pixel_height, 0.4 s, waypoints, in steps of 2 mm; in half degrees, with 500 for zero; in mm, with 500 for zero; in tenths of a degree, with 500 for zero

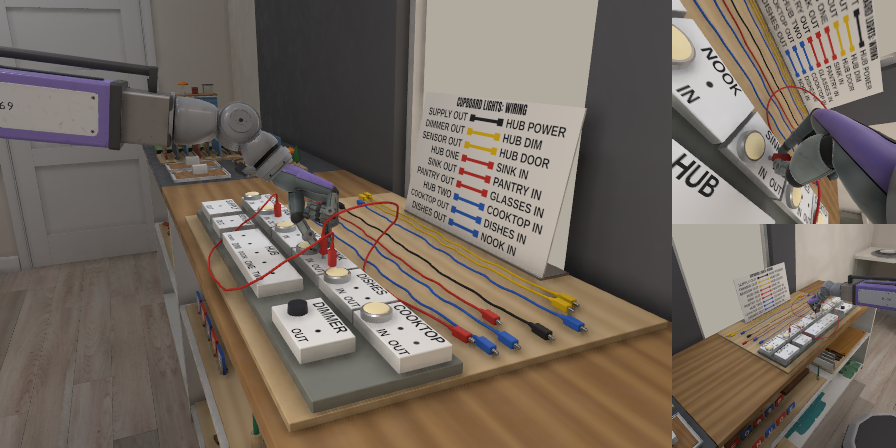R -29 294 837, 16 91 -38, 93 0 38, 0, tips 14 39 122, 16 60 122, 7 32 70, -8 29 64, -17 31 57. Base. Camera 1212, 0 30 95, 100 1 0

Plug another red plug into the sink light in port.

R318244456500500500500t504523490i503481494m500500500r499500499l501500501
